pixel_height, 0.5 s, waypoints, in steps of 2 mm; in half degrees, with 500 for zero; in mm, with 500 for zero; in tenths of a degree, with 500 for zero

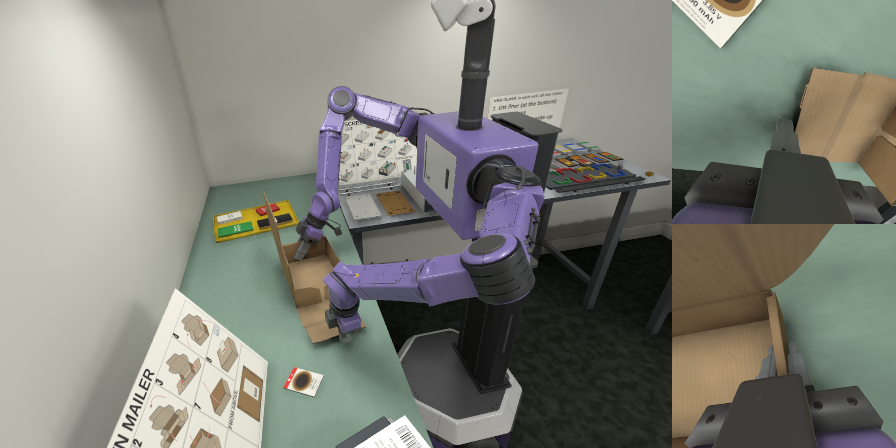R -182 728 1035, -52 84 -17, -32 0 95, 15. L -30 737 667, -5 99 15, -32 -15 93, 0. Base. Camera 1555, -4 51 86, 100 7 0

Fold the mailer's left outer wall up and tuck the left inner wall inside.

R297255411499500501499 L341325422526500509500 B500500500
